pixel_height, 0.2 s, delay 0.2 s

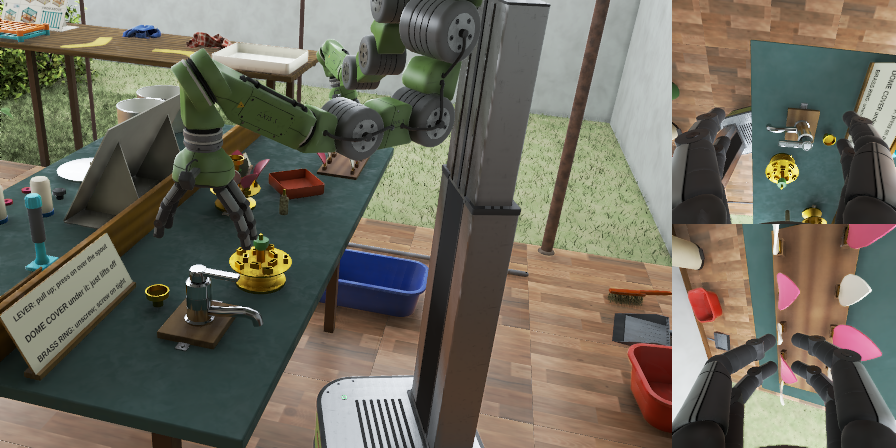R 96 676 2149, 34 94 -8, -91 35 22, 17, tips 18 -16 146, 18 16 147, -18 16 147, -18 -16 147. L -184 502 982, 0 100 0, -99 0 17, 126, tips 18 74 147, 18 -74 147, -18 -74 147, -18 74 147. Base. Camera 796, 3 43 90, 100 -6 0

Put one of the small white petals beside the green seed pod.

R356139080500500500501t500500500i500500500m500500500r500500500 L205231294500500500500 B500500500
